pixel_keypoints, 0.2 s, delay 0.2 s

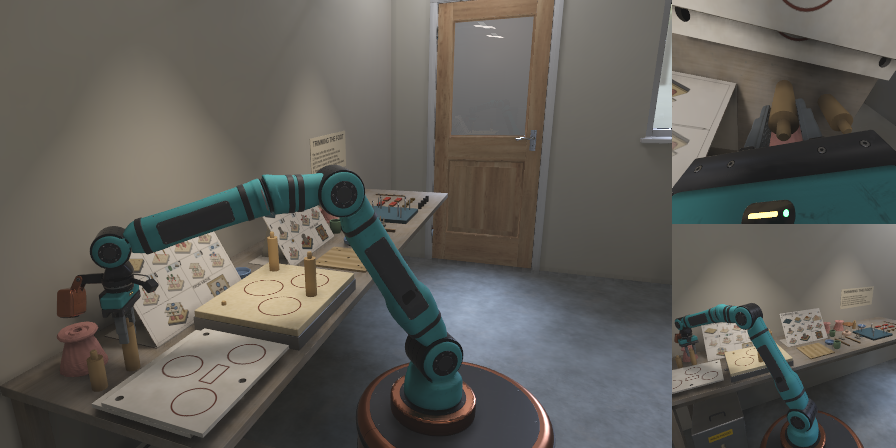R -506 268 1154, 3 96 28, 3 28 -96, 33. Base. Camera 648, -3 -96 -27

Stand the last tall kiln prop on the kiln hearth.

R286574499295640485292646513
